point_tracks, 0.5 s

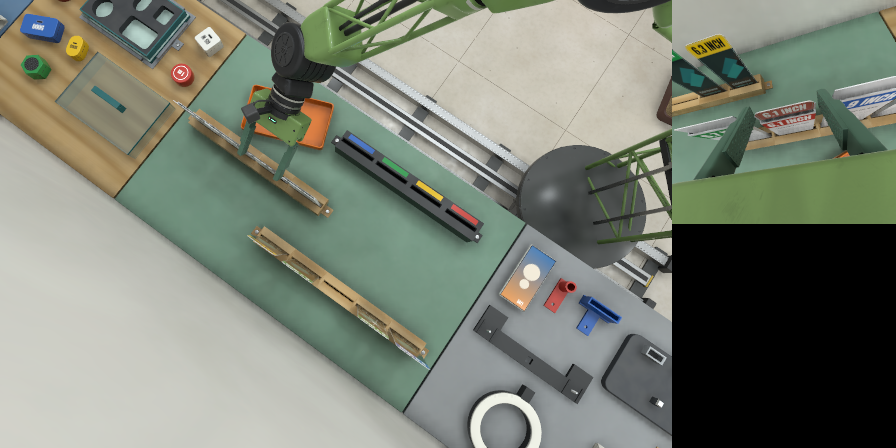R -159 -129 803, -43 69 58, -81 -58 8, 83. Base. Camera 1722, 0 -13 -99
0: (279.4, 113.1, 0.733)
1: (279.2, 175.8, 0.799)
2: (240.1, 148.2, 0.807)
base: (0.000, 0.000, 0.000)

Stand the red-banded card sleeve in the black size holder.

0: (281.4, 115.5, 0.749)
1: (280.9, 176.8, 0.814)
2: (242.6, 149.6, 0.823)
